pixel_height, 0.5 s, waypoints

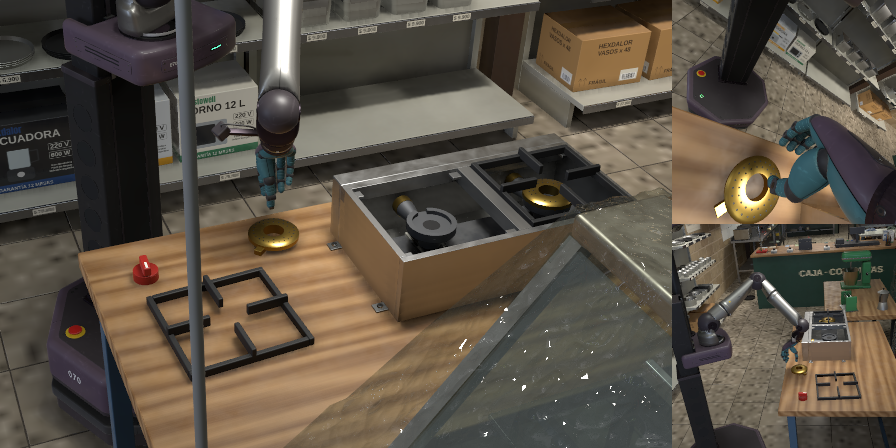R -82 1054 1650, 7 99 -15, -16 16 97, 46, tips 15 16 124, 21 77 126, 4 77 125, -12 78 122, -28 80 109. Base. Camera 1126, 2 56 83, 100 -4 0

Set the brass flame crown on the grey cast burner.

R271203059507501506501t500500500i500500499m500500500r500500500 B500500500
